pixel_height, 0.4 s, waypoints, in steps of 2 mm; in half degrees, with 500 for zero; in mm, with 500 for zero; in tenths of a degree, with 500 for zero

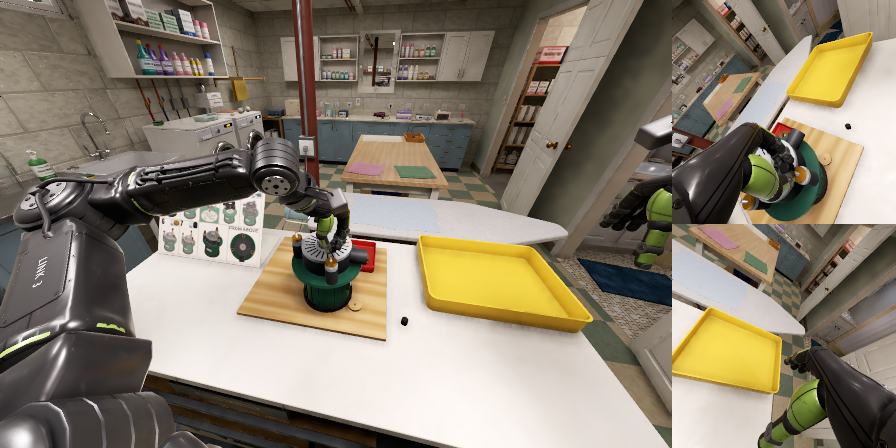R 470 220 290, 0 100 -1, 50 1 87, 96, tips 15 -12 123, 21 106 124, 4 106 125, -13 107 122, -28 104 102. L -8 304 381, -1 100 0, -66 -1 -75, 9, tips 15 -34 124, 23 -57 125, 6 -59 125, -10 -43 56, -22 -42 51. Base. Camera 1429, 0 55 84, 100 0 0

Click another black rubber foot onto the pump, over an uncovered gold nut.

R625238604 L330247558503500504491t501488496i499506498m500506497r500500500l500500500 B500500500
